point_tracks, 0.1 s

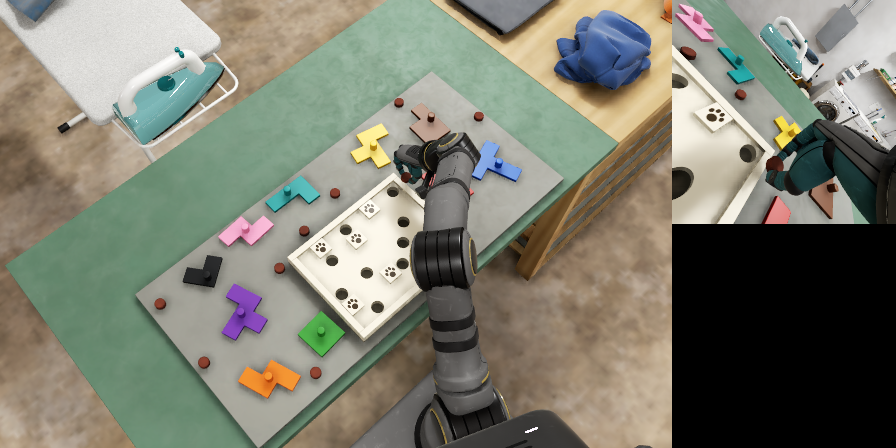R 149 -103 1460, 3 46 89, -66 -66 36, 8, tips 13 24 104, 13 53 105, 6 37 54. Base. Camera 1323, -3 -46 -89
0: (409.4, 142.3, 1.353)
1: (410.4, 178.5, 1.454)
2: (401.0, 170.0, 1.465)
3: (0.013, 0.024, 0.104)
4: (0.013, 0.053, 0.105)
5: (0.006, 0.037, 0.054)
base: (0.000, 0.000, 0.000)

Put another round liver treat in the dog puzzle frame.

0: (408.1, 172.0, 1.320)
1: (408.4, 205.7, 1.422)
2: (400.7, 200.2, 1.429)
3: (0.014, 0.035, 0.101)
4: (0.014, 0.043, 0.102)
